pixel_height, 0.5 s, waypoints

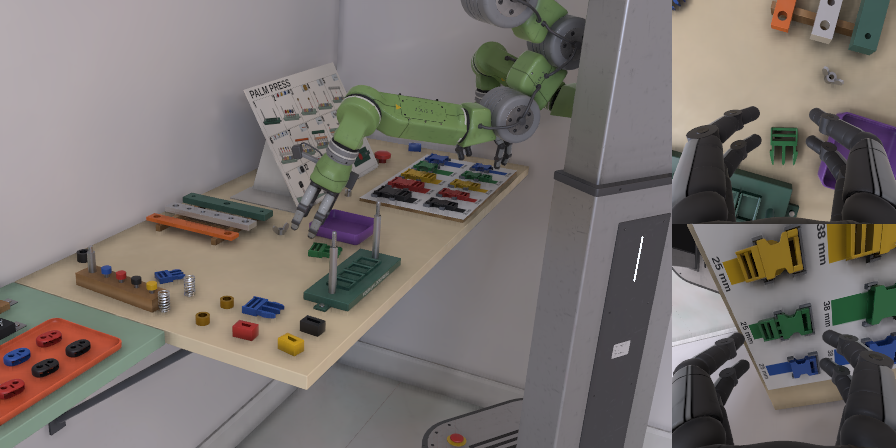R 400 594 1989, 5 100 5, -76 0 65, 87, tips 18 -52 147, 18 51 147, -18 52 147, -18 -51 147. L -31 590 1492, -37 93 8, 22 0 98, 55, tips 18 36 147, 18 -35 147, -18 -35 147, -18 35 147. Base. Camera 657, 1 37 93, 100 -4 0

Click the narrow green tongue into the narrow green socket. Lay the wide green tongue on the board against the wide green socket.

R479160053499475502501t500500500i500500500m500500500r500500500 L308220067500500500501t500500500i500500500m500500500r500500500 B500500500
